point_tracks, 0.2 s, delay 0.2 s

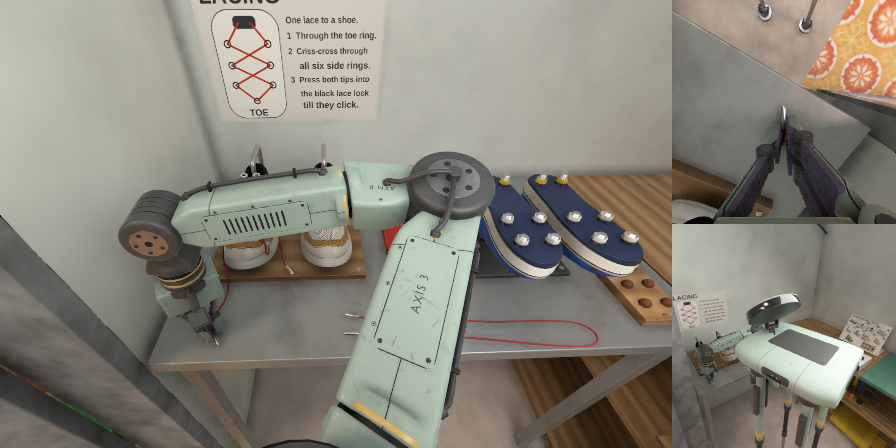R -227 186 543, 0 75 66, -85 34 -39, 5. Base. Head -17 41. Camera 517, 0 -75 -66
0: (189.0, 284.5, 0.464)
1: (217.1, 321.9, 0.548)
2: (203.3, 328.4, 0.538)
base: (0.000, 0.000, 0.000)
head: (-0.299, 0.722)

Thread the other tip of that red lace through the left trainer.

0: (181.9, 229.3, 0.456)
1: (209.5, 275.6, 0.540)
2: (198.9, 281.8, 0.530)
